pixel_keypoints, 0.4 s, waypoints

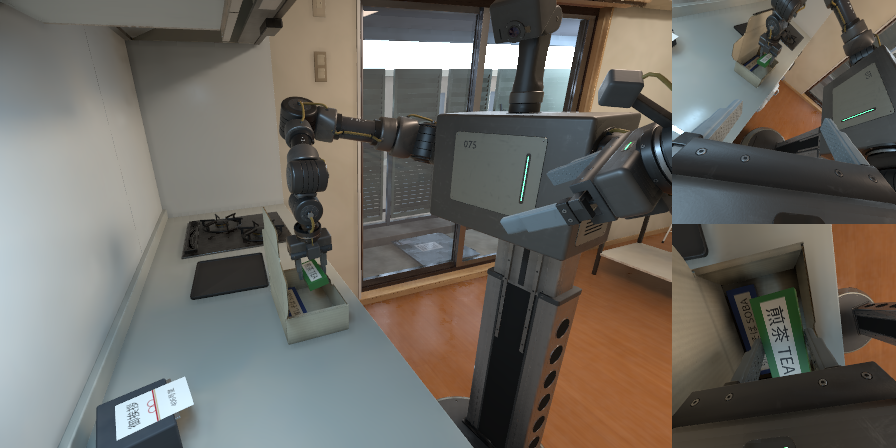R -67 131 914, 4 84 54, 93 -22 28, 56. L 254 -32 412, -37 21 91, 73 -53 42, 110. Base. Camera 557, -3 -94 -35

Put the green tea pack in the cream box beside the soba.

R474532517466587518489579514 L821406499 B500500500
